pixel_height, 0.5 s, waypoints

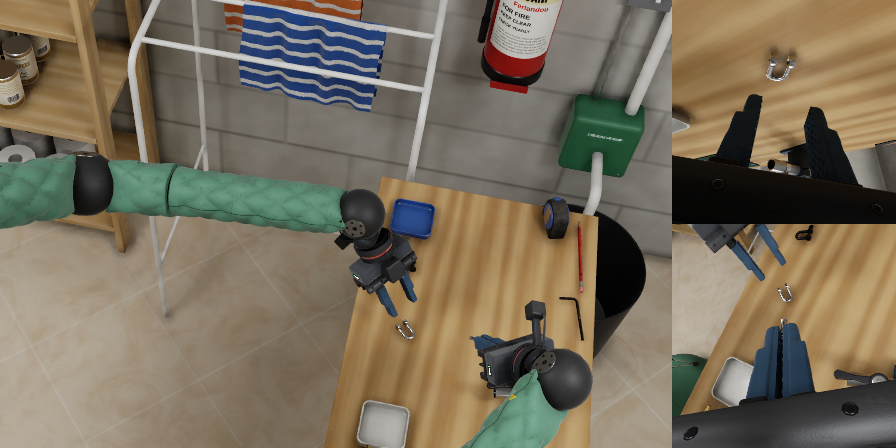R 328 1398 810, -36 67 65, 91 11 39, 2. L 215 1545 975, 43 85 -32, 77 -15 62, 36. Camera 1619, 5 80 60, 100 -6 0

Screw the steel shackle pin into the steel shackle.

R483342221500500500498 L408318049542498551500
